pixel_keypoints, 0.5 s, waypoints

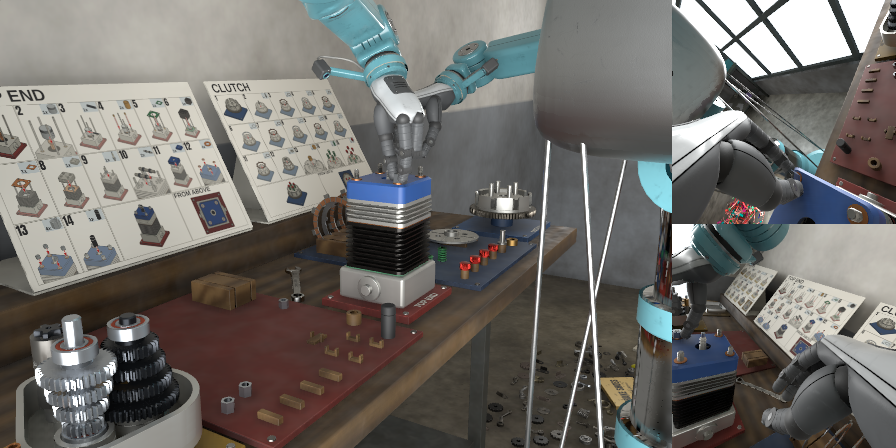R 135 -132 1097, -13 95 -27, -98 -16 -9, 21, tips 15 29 125, 21 65 125, 4 65 125. L 88 -74 893, 2 97 23, -44 -20 88, 3, tips 15 -34 124, 16 -61 126, 7 -44 63. Base. Camera 340, -1 -97 -23

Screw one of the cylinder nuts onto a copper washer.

R582294500586389500565383500t501501500i500500500m500500500 L561293499549421492572422507t501508500i499494500m500501508 B500500500
